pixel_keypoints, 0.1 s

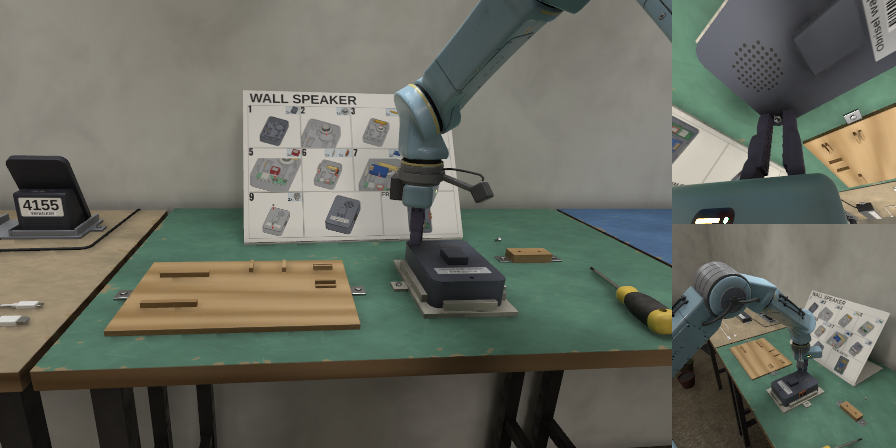R 125 20 686, -2 95 31, -31 29 -90, 13. Base. Camera 1091, 3 -95 -31

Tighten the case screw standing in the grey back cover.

R587405500577513501584523500 B500500500
